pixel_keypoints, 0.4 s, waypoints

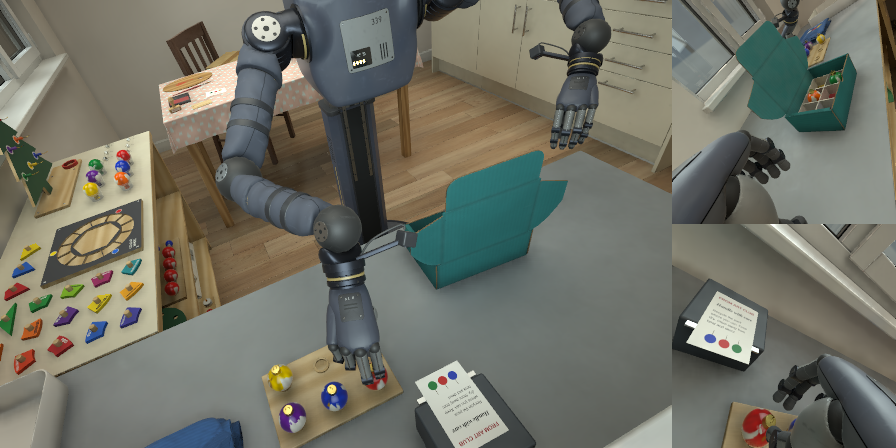R 56 220 605, 18 78 60, 4 60 -80, 24, tips 15 28 124, 24 67 125, 7 67 125, -10 40 66, -21 39 59. L 513 -198 867, 9 84 54, 50 -50 70, 50, tips 15 -14 124, 22 -80 125, 4 -79 125, -13 -80 121, -28 -82 109. Base. Camera 1410, -17 -74 -65

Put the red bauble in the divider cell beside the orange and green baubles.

R526642524535698513537724530t500506500i500494500m500492500r500500499l500500500 L733290500t500500500i500500500m500500500r500500500 B500500500
